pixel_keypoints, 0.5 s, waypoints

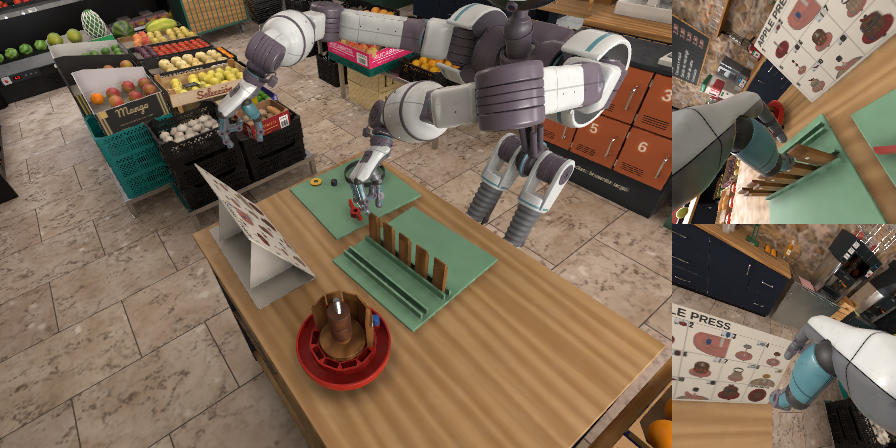R -271 -250 1190, 10 72 68, -97 23 -11, 43, tips 21 14 154, 21 101 155, 8 54 93. L 107 -55 1183, 28 88 38, 73 -45 51, 12, tips 21 -36 154, 23 -81 155, 8 -54 92. Base. Camera 1806, -10 -72 -68

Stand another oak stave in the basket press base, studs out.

R397315500419369500396375500t500500500i500500500m500500500 L526434528540485528532494525t500500500i499500500m500500500 B500500500
